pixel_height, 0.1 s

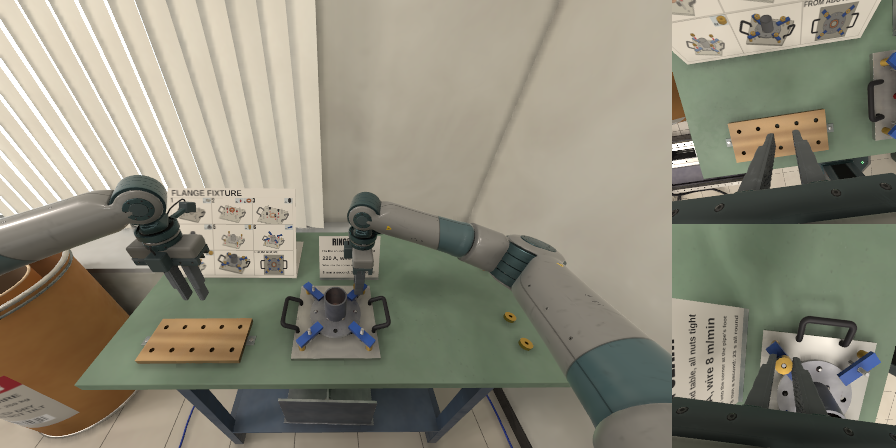R 66 531 430, 0 100 0, -3 0 -100, 25. L -341 452 343, 0 100 0, 100 0 0, 29. Base. Head 0 35. Camera 748, 0 58 81, 100 0 0

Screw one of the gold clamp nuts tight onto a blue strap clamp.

R357285215500575500475 L194292295 B500500500
